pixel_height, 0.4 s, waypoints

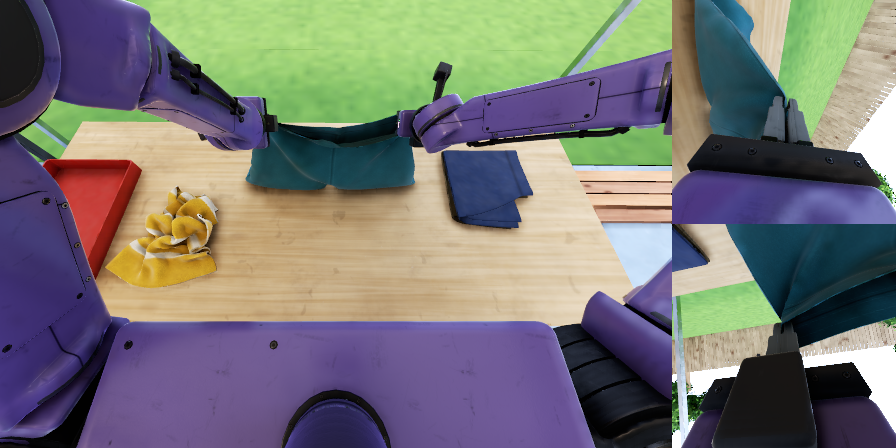R 175 435 482, 0 65 76, -100 0 0, 2. L -168 435 482, 0 65 76, 0 -76 65, 7. Base. Head 0 64. Camera 733, 0 90 44, 100 0 0

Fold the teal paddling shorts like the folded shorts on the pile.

R404159233498501500498 L269159233497500500499 B500500500 E500500
